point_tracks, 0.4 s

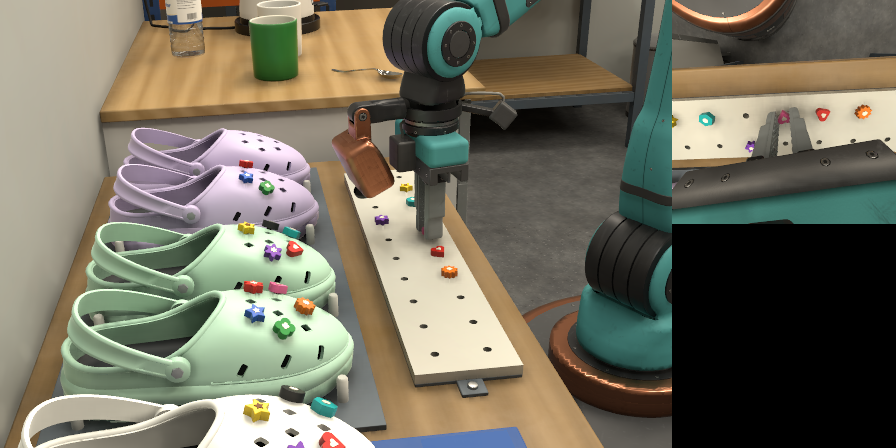R 111 0 1007, 3 91 41, 29 39 -88, 16. Camera 446, -3 -91 -41
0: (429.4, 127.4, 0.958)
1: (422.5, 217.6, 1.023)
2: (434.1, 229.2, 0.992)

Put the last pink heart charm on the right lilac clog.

0: (398.2, 63.7, 0.966)
1: (387.9, 163.4, 1.011)
2: (393.2, 167.5, 0.993)
